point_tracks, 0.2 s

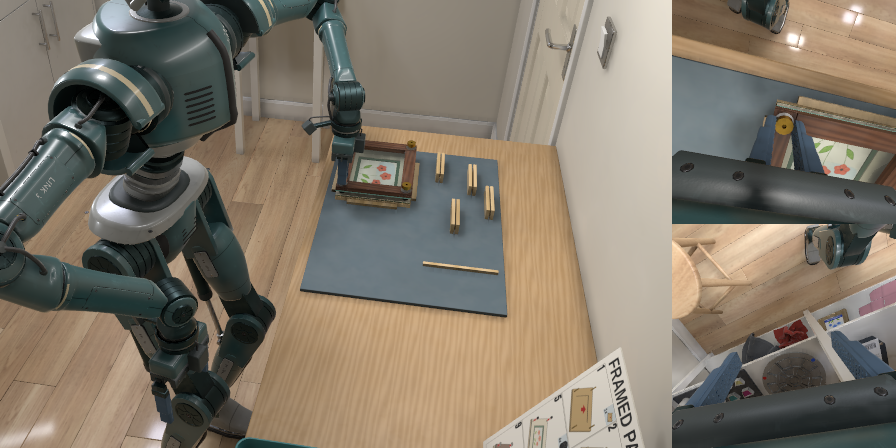R -261 286 1225, -4 79 61, 35 -56 75, 110. L 16 -113 1667, -5 79 61, 14 -60 79, 21. Base. Camera 1003, 4 -79 -61
0: (177.4, 340.5, 1.152)
1: (164.3, 417.2, 1.176)
2: (202.4, 361.8, 1.274)
10: (344.7, 130.6, 1.593)
11: (343.0, 170.2, 1.683)
12: (340.7, 179.7, 1.651)
base: (0.000, 0.000, 0.000)

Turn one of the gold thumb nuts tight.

0: (177.6, 340.4, 1.152)
1: (164.5, 417.2, 1.176)
2: (202.6, 361.8, 1.274)
10: (344.7, 130.9, 1.594)
11: (343.5, 171.9, 1.679)
12: (340.2, 178.5, 1.656)
